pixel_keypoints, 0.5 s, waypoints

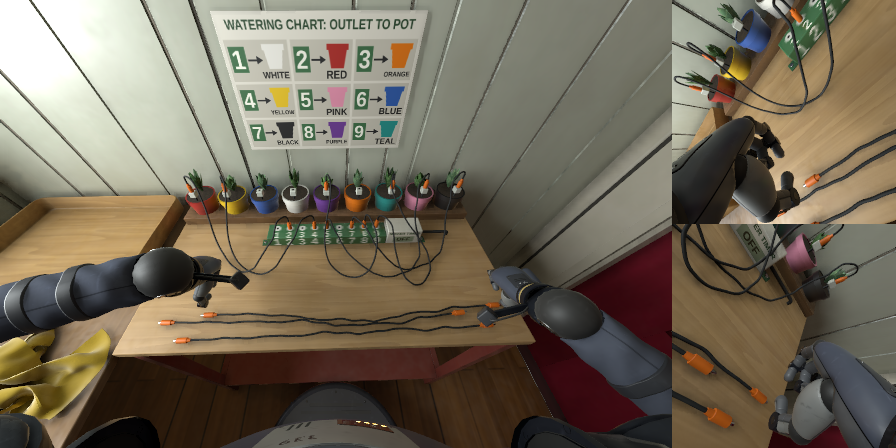R 409 180 558, 36 60 71, -4 -76 65, 10, tips 17 29 107, 17 65 108, 6 44 74, -10 40 66, -22 39 60. L -299 164 530, -26 78 57, 8 60 -80, 10, tips 18 -29 107, 18 -64 108, 7 -43 74, -10 -40 66, -21 -39 60. Base. Head 0 48. Camera 591, 0 -67 -74

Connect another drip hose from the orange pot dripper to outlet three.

R669576508665618501658597510t500500500i500500500m500500500r499500500l500500500 L372578530366630526370618515t500500500i500499500m500500500r500500499l500501500 B500500500
